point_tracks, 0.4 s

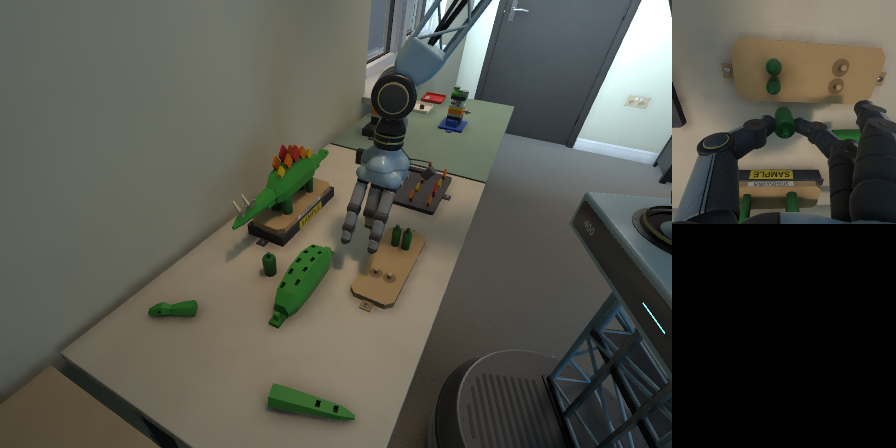R 95 -15 810, -5 81 58, -46 50 -74, 20, tips 0 -22 174, 30 100 175, 0 21 177, -30 100 175. Base. Camera 569, 2 -79 -61
0: (383.4, 169.1, 0.740)
1: (379.8, 212.3, 0.824)
2: (373.2, 220.8, 0.795)
3: (0.000, -0.022, 0.174)
4: (0.030, 0.100, 0.175)
5: (0.000, 0.021, 0.177)
6: (-0.030, 0.100, 0.175)
base: (0.000, 0.000, 0.000)

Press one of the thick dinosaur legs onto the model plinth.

0: (385.3, 190.0, 0.670)
1: (380.3, 237.1, 0.748)
2: (375.7, 243.5, 0.729)
3: (0.000, 0.015, 0.154)
4: (0.030, 0.098, 0.176)
5: (0.000, -0.035, 0.139)
6: (-0.030, 0.098, 0.176)
